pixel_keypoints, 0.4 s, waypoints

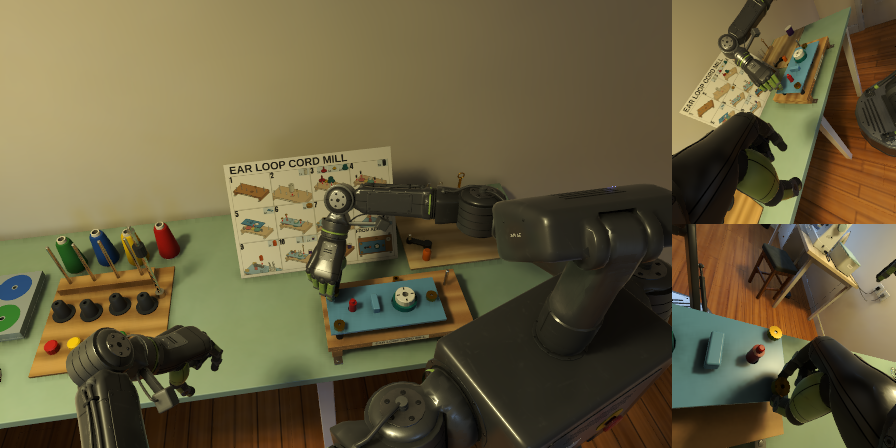R -5 156 1132, 3 70 71, -35 67 -65, 10, tips 14 29 124, 16 63 126, 7 44 70, -10 40 61, -21 40 56. L -230 263 840, 4 71 71, -61 58 -54, 25, tips 15 -19 125, 15 -74 125, 7 -44 74, -10 -41 66, -21 -39 60. Base. Camera 1770, -3 -70 -71

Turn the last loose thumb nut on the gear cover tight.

R496547500501595494493600506t504516496i502483494m500500495r500501495l500501497 L348670500357739502375714499t500500500i500500500m500500500r500500499l499500500 B500500500
